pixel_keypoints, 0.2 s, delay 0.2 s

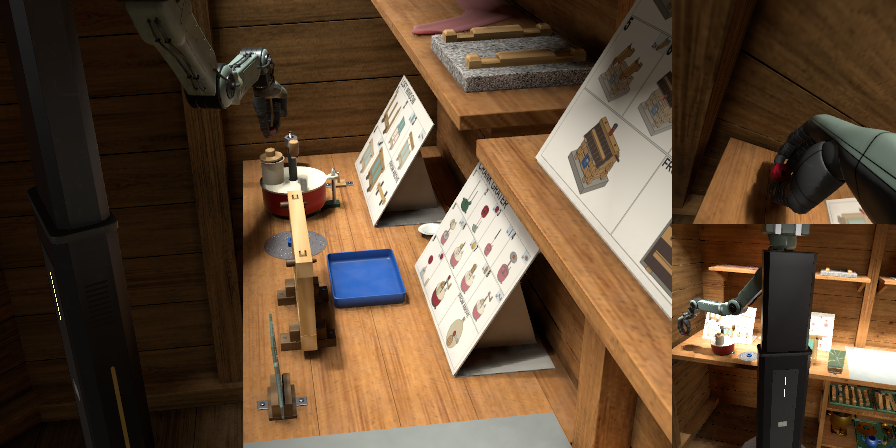R -191 -274 2405, 5 90 44, 24 -44 87, 24, tips 20 33 149, 31 76 150, 8 76 150, -13 52 68. Base. Camera 954, -4 -90 -44

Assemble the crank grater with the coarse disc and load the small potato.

R436293483438356486441351481t502519495i498489497m500492497r500500500 B500500500
